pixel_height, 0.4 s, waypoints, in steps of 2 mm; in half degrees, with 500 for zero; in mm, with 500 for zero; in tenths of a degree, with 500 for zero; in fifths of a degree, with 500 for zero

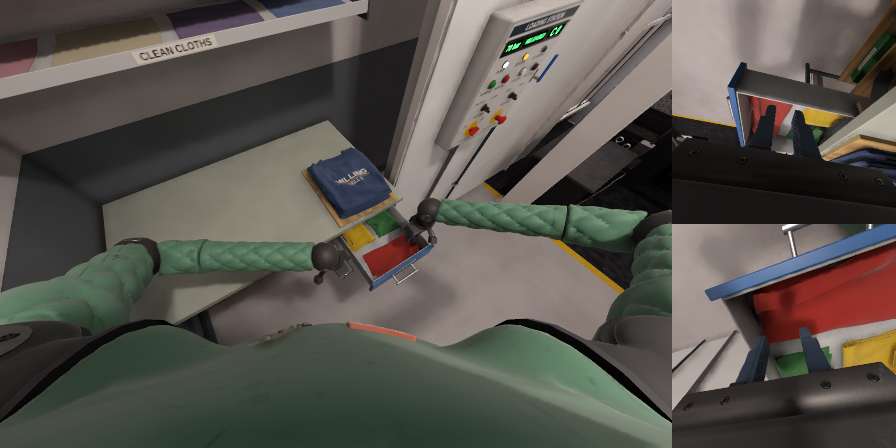R 331 863 465, -2 100 3, -89 0 -47, 40. L 42 811 317, 37 90 23, -53 0 85, 22. Base. Head 0 58. Camera 1665, 0 85 52, 100 0 0

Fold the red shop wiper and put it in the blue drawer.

R411236401 L342264428504500493500 B500500500 E500499
